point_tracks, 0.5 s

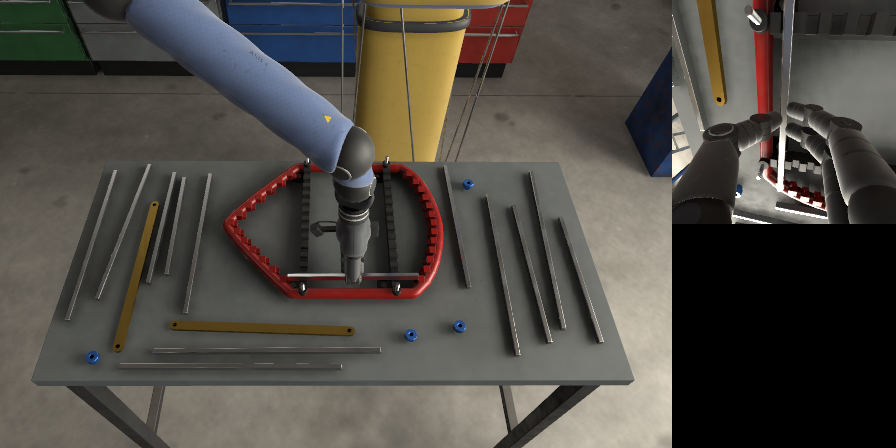R 36 106 1136, 1 70 72, 1 -72 70, 3, tips 0 -14 175, 15 12 178, -15 13 177. Base. Camera 1881, 1 -59 -81
0: (352.3, 234.1, 1.050)
1: (351.7, 275.6, 1.128)
2: (351.5, 267.2, 1.144)
3: (0.000, -0.014, 0.175)
4: (0.015, 0.012, 0.178)
5: (-0.015, 0.013, 0.177)
base: (0.000, 0.000, 0.000)

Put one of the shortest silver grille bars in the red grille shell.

0: (351.1, 234.0, 1.050)
1: (350.5, 274.9, 1.129)
2: (350.4, 267.8, 1.143)
3: (0.000, 0.005, 0.166)
4: (0.015, -0.005, 0.170)
5: (-0.015, -0.004, 0.170)
